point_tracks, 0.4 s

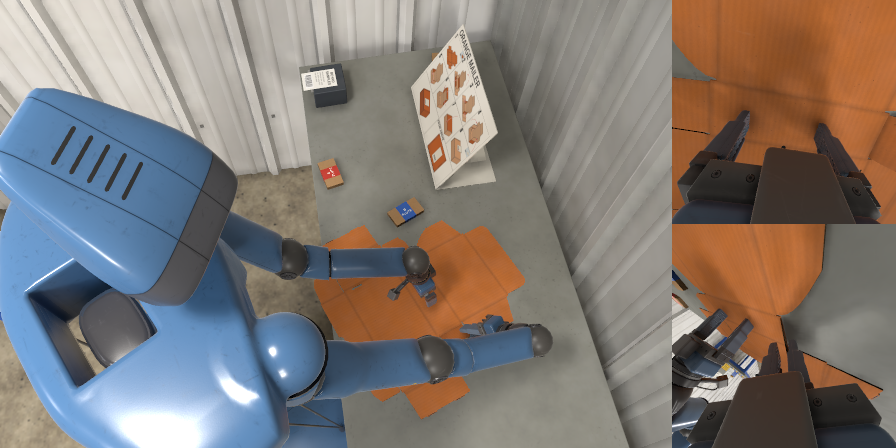R 354 291 1607, -55 7 83, 41 89 20, 14. L 245 182 1710, 20 39 90, 47 76 -44, 94. Base. Camera 2404, -6 -47 -88
0: (501.6, 335.4, 1.507)
1: (464.3, 325.9, 1.603)
2: (469.0, 336.9, 1.610)
10: (417.2, 273.5, 1.603)
11: (431.3, 303.0, 1.685)
12: (410.1, 270.8, 1.735)
base: (0.000, 0.000, 0.000)

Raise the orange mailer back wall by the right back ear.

0: (502.3, 335.0, 1.508)
1: (465.9, 328.0, 1.606)
2: (468.7, 334.6, 1.610)
10: (416.4, 275.5, 1.612)
11: (429.8, 304.4, 1.697)
12: (408.7, 271.9, 1.745)
